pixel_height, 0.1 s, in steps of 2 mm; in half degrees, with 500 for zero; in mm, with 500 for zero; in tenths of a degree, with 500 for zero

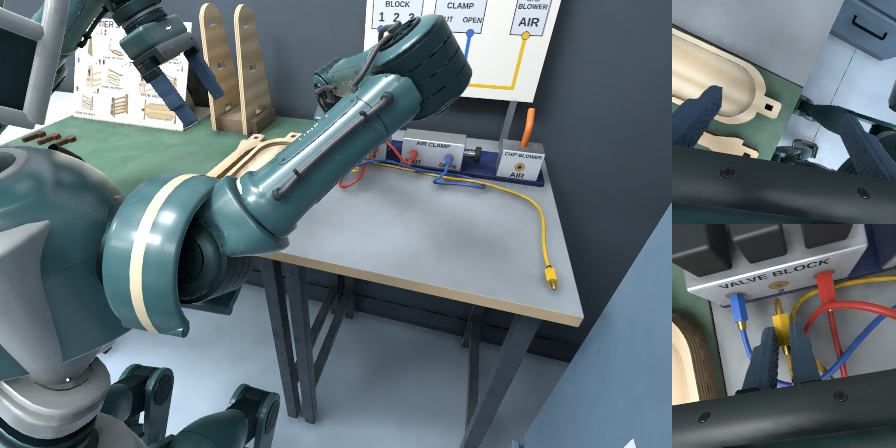R 26 373 790, 14 86 50, 95 2 -30, 13. L -214 199 587, 44 90 -4, -9 0 -100, 110. Base. Camera 1288, -1 60 80, 100 1 0

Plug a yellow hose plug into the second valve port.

R349151452500500500487 L202102545500500500500
